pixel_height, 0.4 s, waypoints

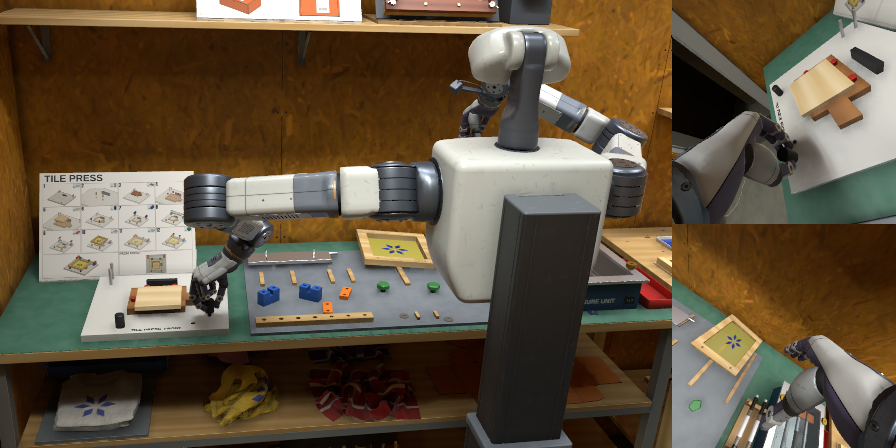R 373 463 1828, 0 100 0, -16 0 99, 96, tips 15 -12 123, 21 106 124, 4 106 125, -13 107 122, -28 104 102. L -276 798 1522, -2 100 0, 96 2 27, 14, tips 15 -30 124, 24 -59 125, 6 -59 125, -10 -43 56, -22 -42 51. Base. Camera 869, 1 36 93, 100 -4 0

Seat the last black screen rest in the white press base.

R469144405 L191307060500484500486t500488496i499506498m500508496r500500500l500500500 B500500500
